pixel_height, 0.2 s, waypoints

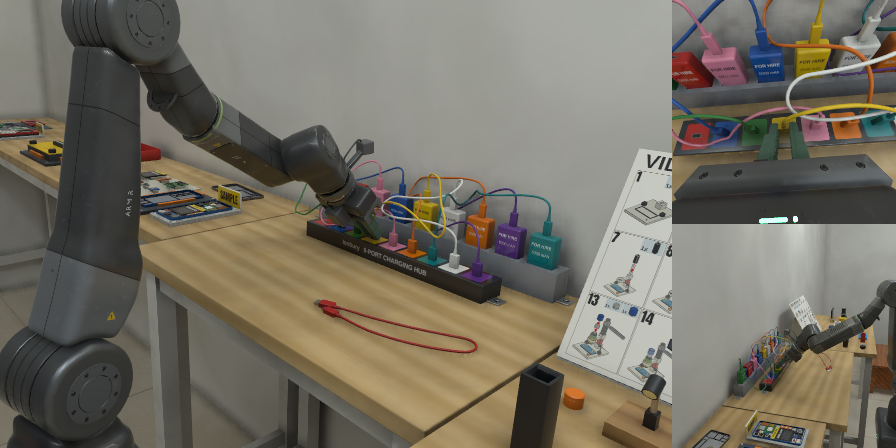R 80 334 1049, 51 73 46, 68 -1 -73, 15. Base. Camera 385, 1 29 96, 100 -4 0

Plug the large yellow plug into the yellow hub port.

R370236039498501503486 B500500500
